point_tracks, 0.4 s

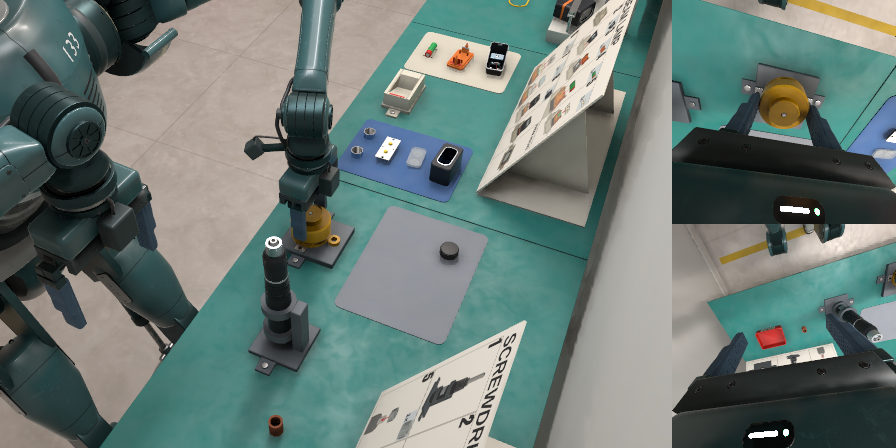R -242 56 774, -1 68 73, 46 -65 61, 110. L -41 -11 1161, 0 68 73, 42 -66 62, 65. Base. Camera 1692, 1 -68 -73
0: (83.4, 196.1, 0.686)
1: (70.0, 318.8, 0.734)
2: (148.5, 235.5, 0.813)
10: (307.7, 161.1, 1.073)
11: (320.8, 199.6, 1.187)
12: (297.5, 233.8, 1.134)
base: (0.000, 0.000, 0.000)

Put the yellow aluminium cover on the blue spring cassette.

10: (307.7, 165.6, 1.079)
11: (319.5, 205.3, 1.190)
12: (299.0, 235.6, 1.144)
